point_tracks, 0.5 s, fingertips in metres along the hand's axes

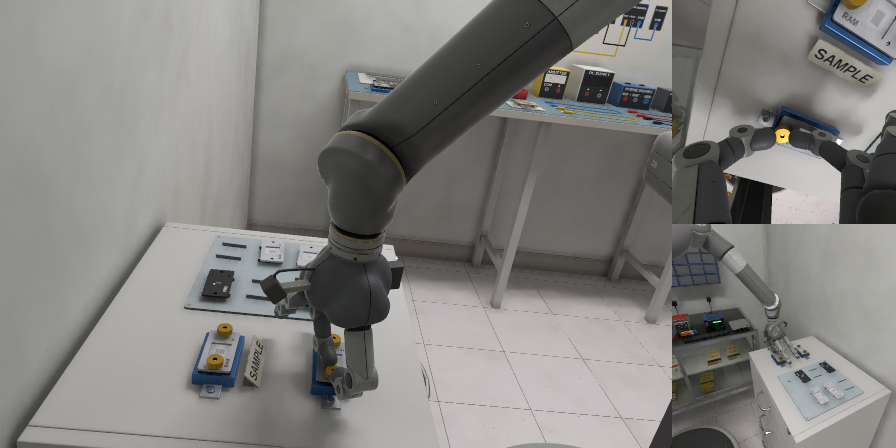R -4 183 676, -13 89 45, -37 -46 81, 13, tips 0 -21 157, 30 122 160, 0 15 159, -30 120 161. Camera 463, 12 -91 -40
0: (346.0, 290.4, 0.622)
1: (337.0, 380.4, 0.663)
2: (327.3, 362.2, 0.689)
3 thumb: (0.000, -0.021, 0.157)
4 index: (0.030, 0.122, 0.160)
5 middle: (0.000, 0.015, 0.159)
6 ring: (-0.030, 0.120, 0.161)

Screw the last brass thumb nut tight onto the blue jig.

0: (341.1, 290.5, 0.622)
1: (327.5, 376.1, 0.668)
2: (338.1, 368.0, 0.682)
3 thumb: (0.000, -0.008, 0.150)
4 index: (0.030, 0.106, 0.171)
5 middle: (0.000, -0.007, 0.147)
6 ring: (-0.030, 0.105, 0.171)
